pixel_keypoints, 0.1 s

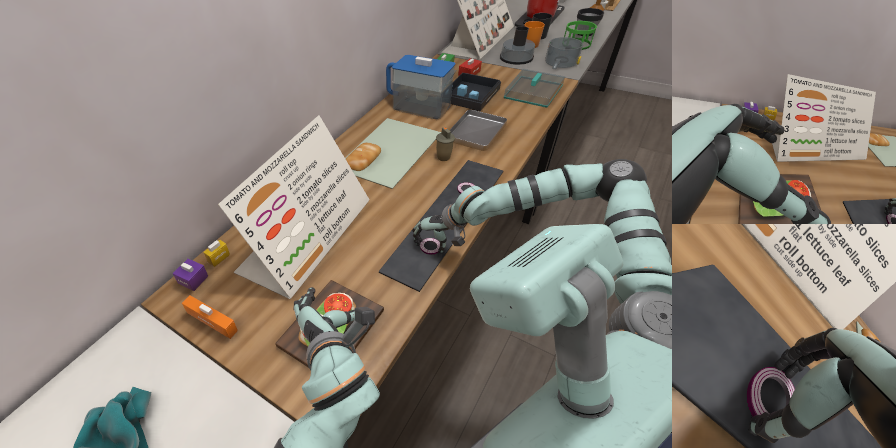R 250 56 1168, 8 71 70, -81 -36 46, 49, tips 12 6 104, 20 67 105, 5 69 105. L 1 128 705, 46 -21 86, 88 21 -42, 81, tips 13 10 103, 18 -89 104, 3 -89 105. Base. Camera 887, -9 -72 -69

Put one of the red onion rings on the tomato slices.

R595482501600536505582524498t501505501i500499500m500498500 L460663500 B500500500
